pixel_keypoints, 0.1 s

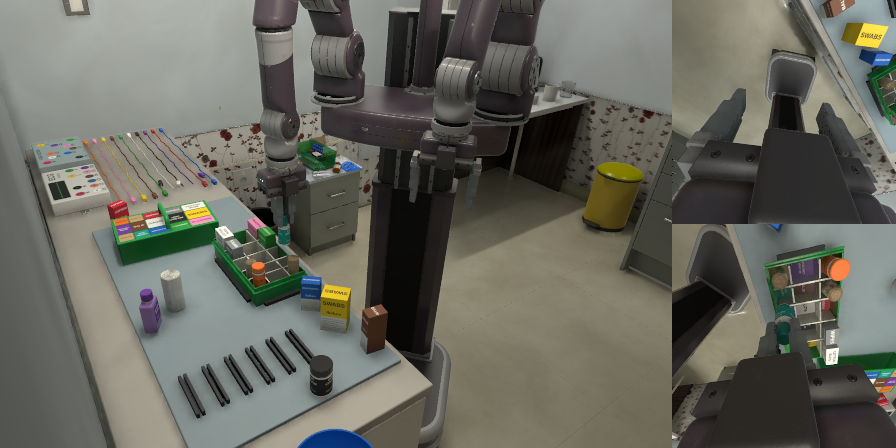R -118 -12 1092, -2 86 51, -83 26 -49, 17. L 201 -50 925, -2 86 51, -96 -16 24, 94. Base. Camera 718, 2 -86 -50

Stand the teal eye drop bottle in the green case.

R446421498454490496442496499 L612371500574453500634466500 B500500500
